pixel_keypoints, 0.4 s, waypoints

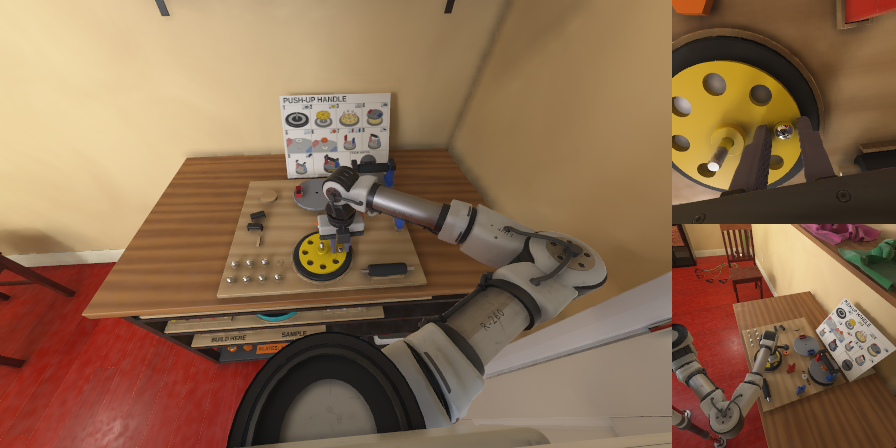R 12 68 638, 0 66 75, 99 -11 10, 25. Base. Head -4 49. Camera 575, 0 -66 -75

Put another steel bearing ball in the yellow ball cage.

R494474419484524430505520431 B499500500
